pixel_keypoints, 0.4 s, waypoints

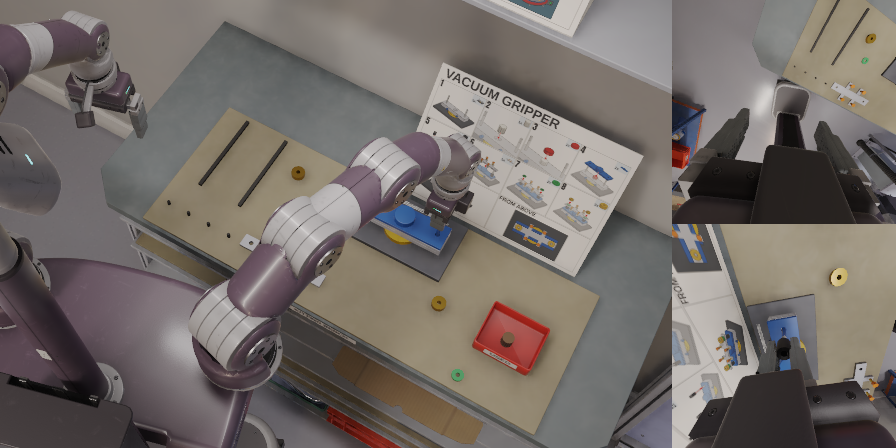R 205 -11 1707, -3 47 88, -48 76 -43, 19. L -385 -177 1503, -3 46 89, 97 23 -9, 94. Base. Camera 1627, 3 -47 -88

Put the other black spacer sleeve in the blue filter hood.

R611445502606483501599501503 L262283500
